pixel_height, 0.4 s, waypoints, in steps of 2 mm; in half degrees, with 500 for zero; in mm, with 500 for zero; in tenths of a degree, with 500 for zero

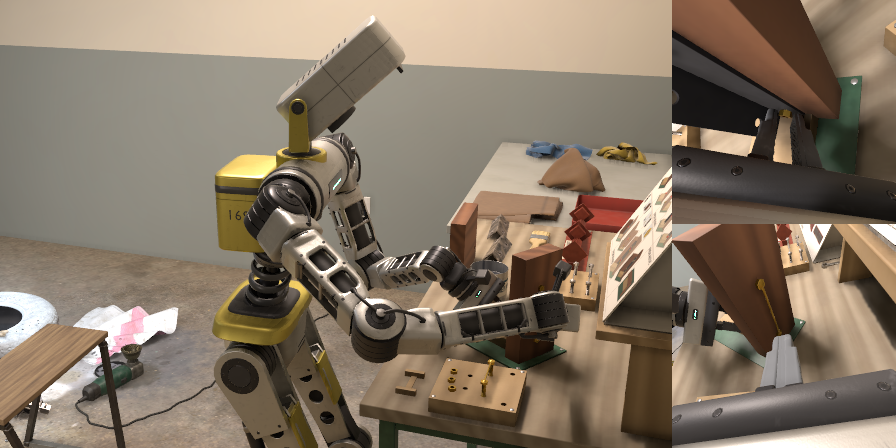R 403 704 1441, 24 47 85, 96 0 -27, 0. L 372 791 1583, 77 61 -18, -62 65 -44, 17. Base. Camera 1667, 0 33 94, 100 0 0

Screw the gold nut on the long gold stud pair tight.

R547317482501501500500 L515325438471501541492
